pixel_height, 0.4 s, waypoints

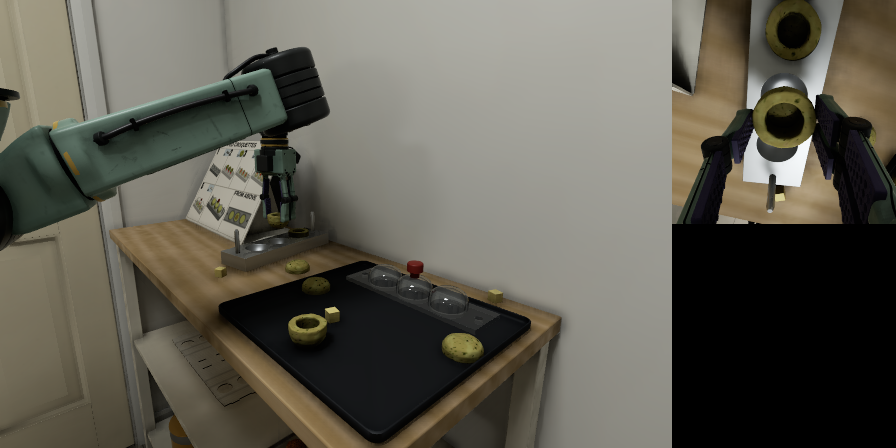R -140 177 861, 0 100 0, 86 0 -52, 51. Base. Camera 281, 0 23 97, 100 0 0

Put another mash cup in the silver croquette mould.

R277229060500500500499
